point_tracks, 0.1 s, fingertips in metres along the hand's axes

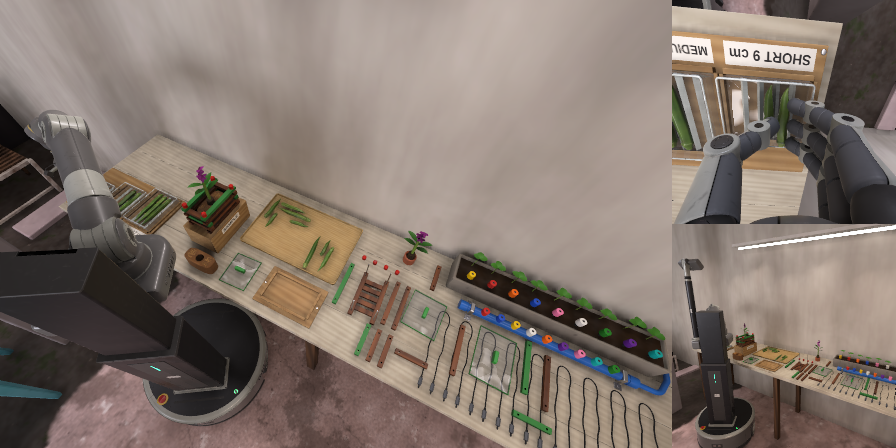R -1121 -188 1370, -6 58 81, -91 -37 19, 9, tips 0 -18 176, 30 13 178, 0 14 178, -30 13 178. Base. Camera 1139, 6 -58 -81
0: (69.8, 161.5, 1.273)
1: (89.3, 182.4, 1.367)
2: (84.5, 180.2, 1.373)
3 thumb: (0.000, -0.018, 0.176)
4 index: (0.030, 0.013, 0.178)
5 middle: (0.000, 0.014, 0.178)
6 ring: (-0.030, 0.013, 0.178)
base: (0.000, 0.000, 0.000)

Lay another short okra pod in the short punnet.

0: (71.5, 163.3, 1.282)
1: (90.0, 183.6, 1.377)
2: (86.7, 182.1, 1.381)
3 thumb: (0.000, -0.013, 0.174)
4 index: (0.030, 0.008, 0.177)
5 middle: (0.000, 0.012, 0.177)
6 ring: (-0.030, 0.009, 0.176)
